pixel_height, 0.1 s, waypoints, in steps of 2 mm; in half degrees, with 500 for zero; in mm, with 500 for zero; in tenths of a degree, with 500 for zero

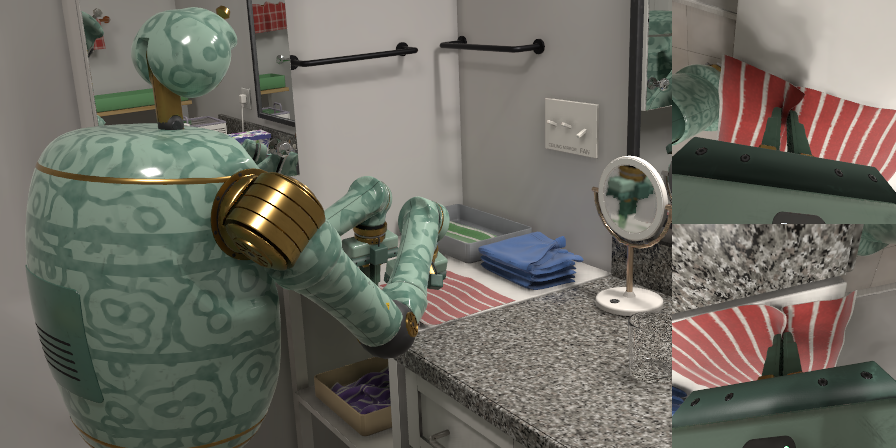R 99 627 1523, -14 95 29, -87 2 -48, 2. L 26 630 1658, -6 99 13, 87 -1 49, 10. Base. Camera 1508, -2 28 96, 100 7 0

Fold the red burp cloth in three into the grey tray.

R409307443499500501498 L369286442502499498495 B499500500
